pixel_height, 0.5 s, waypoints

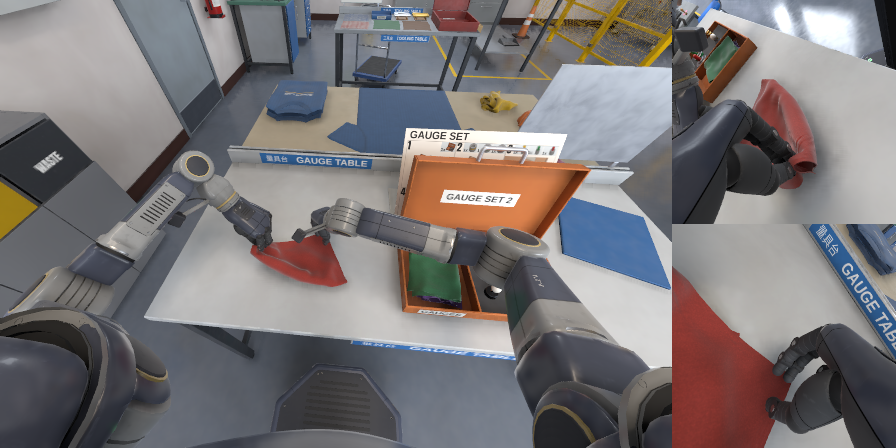R -41 584 404, 0 100 0, -44 0 90, 23, tips 15 28 124, 23 66 125, 6 66 125, -10 40 66, -22 39 60. L -203 528 337, 0 100 0, -92 0 39, 0, tips 13 -41 124, 20 -53 126, 6 -47 124, -10 -43 56, -22 -42 51. Base. Head 5 52. Camera 607, 0 79 61, 100 0 0

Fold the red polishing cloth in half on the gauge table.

R322238013500500500501t500499499i501501500m500500500r500500500l500500501 L259245078t505474488i500517493m499510494r500500500l500500500 B500500500
